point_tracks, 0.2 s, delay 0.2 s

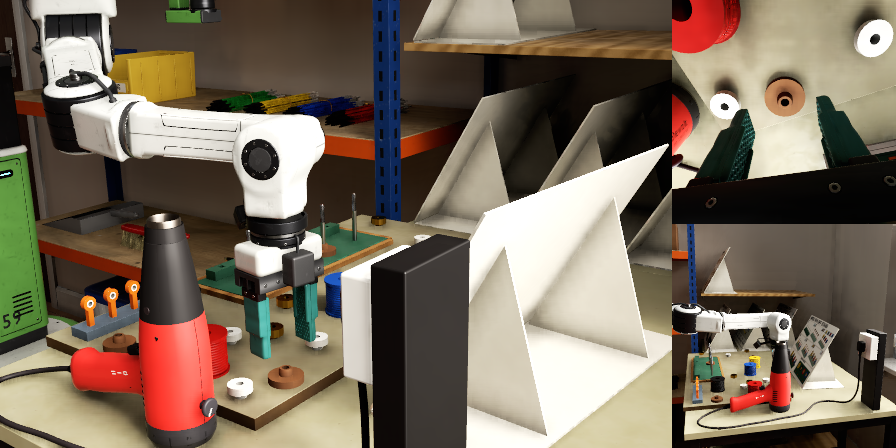R -63 135 1008, 3 96 28, 74 -21 63, 58. Base. Camera 484, -3 -96 -28
0: (277.3, 240.4, 0.974)
1: (256.1, 346.2, 0.983)
2: (307.2, 327.0, 1.032)
base: (0.000, 0.000, 0.000)

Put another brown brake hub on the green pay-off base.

0: (279.6, 272.9, 0.986)
1: (258.7, 377.1, 0.995)
2: (309.1, 356.7, 1.044)
